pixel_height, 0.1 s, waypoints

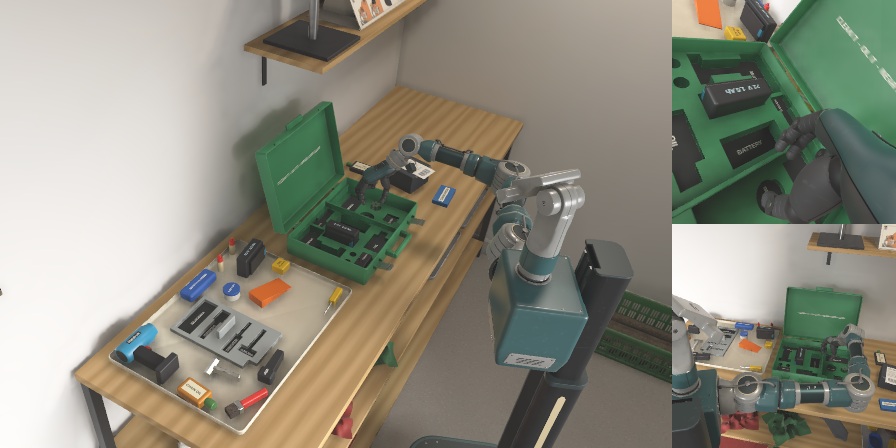R 202 1164 1592, 0 100 -7, -99 -1 -11, 44, tips 15 17 124, 24 76 125, 6 76 125, -10 40 66, -22 39 60. Base. Camera 1284, 4 62 78, 100 -7 0

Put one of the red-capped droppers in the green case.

R372199120500500500501t500500500i500500500r500501500l501500500 B523513505
